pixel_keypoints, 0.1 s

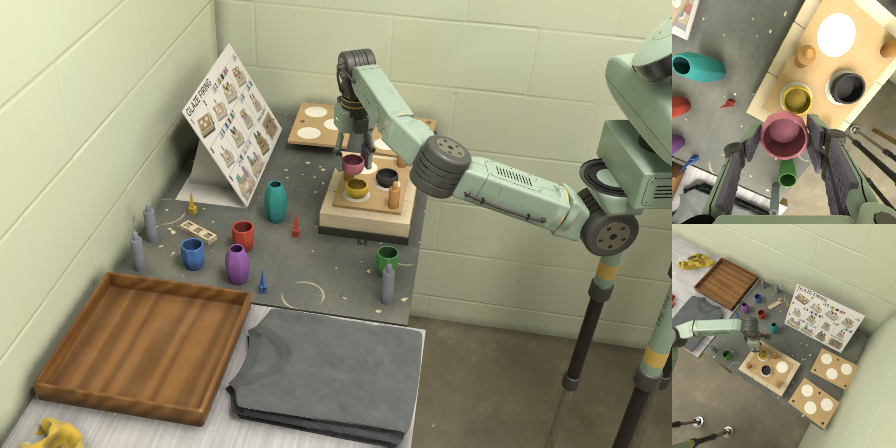R 40 -149 1854, -3 81 59, 94 -19 30, 56. Base. Camera 1158, 3 -81 -59

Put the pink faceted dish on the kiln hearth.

R523311522508379525534377517 B500500500
